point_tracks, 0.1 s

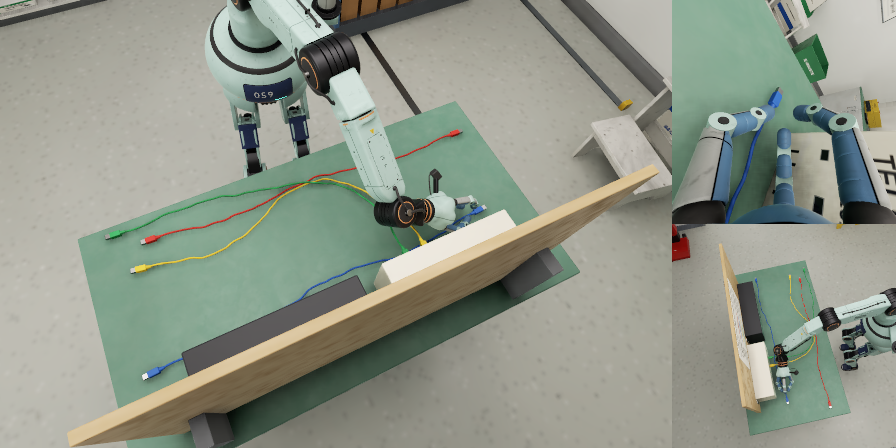R 341 -36 1099, 82 -3 57, 50 51 -70, 26, tips 0 -21 146, 18 11 146, -18 11 146. Base. Camera 1018, 4 -42 -91
0: (433.6, 209.8, 1.032)
1: (459.1, 205.0, 1.115)
2: (471.6, 213.5, 1.084)
3: (0.000, -0.021, 0.146)
4: (0.018, 0.011, 0.146)
5: (-0.018, 0.011, 0.146)
base: (0.000, 0.000, 0.000)

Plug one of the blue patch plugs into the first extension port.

0: (437.4, 208.8, 1.040)
1: (462.6, 204.4, 1.123)
2: (475.0, 212.9, 1.092)
4: (0.017, 0.010, 0.146)
